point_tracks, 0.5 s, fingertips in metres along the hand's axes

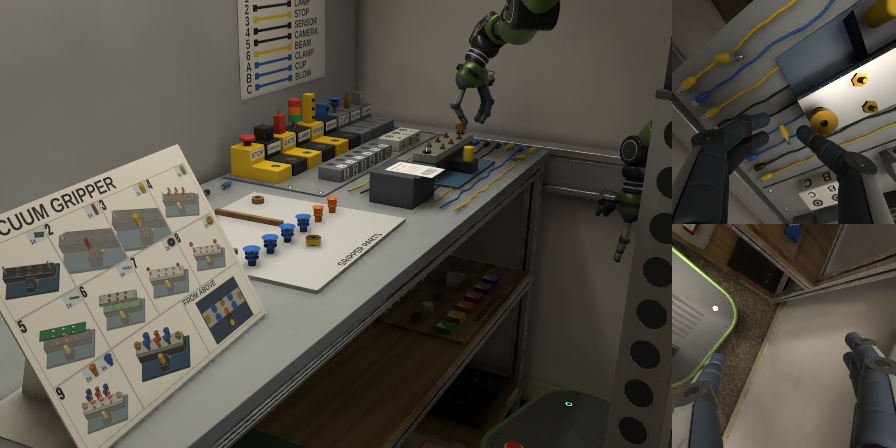R 699 24 2000, -15 64 75, -4 -76 65, 126, tips 0 -75 146, 12 74 147, -12 74 147. L 362 -281 2094, 6 92 38, -91 21 -35, 29, tips 0 22 145, 12 -24 147, -12 -24 147. Base. Camera 1440, 1 -94 -35
0: (630.0, 200.9, 1.910)
1: (617.2, 254.9, 1.953)
2: (602.3, 210.7, 2.047)
3 thumb: (0.000, -0.075, 0.146)
4 index: (0.012, 0.074, 0.147)
5 middle: (-0.012, 0.074, 0.147)
10: (470.9, 72.6, 2.048)
11: (463.0, 119.0, 2.085)
12: (478.6, 116.0, 2.102)
13 thumb: (0.000, 0.022, 0.145)
14 index: (0.012, -0.024, 0.147)
15 middle: (-0.012, -0.024, 0.147)
base: (0.000, 0.000, 0.000)

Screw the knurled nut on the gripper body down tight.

0: (630.1, 200.9, 1.909)
1: (617.4, 254.9, 1.952)
2: (602.4, 210.6, 2.046)
10: (472.7, 75.0, 2.015)
11: (464.5, 122.2, 2.052)
12: (481.0, 118.9, 2.070)
13 thumb: (0.000, 0.025, 0.145)
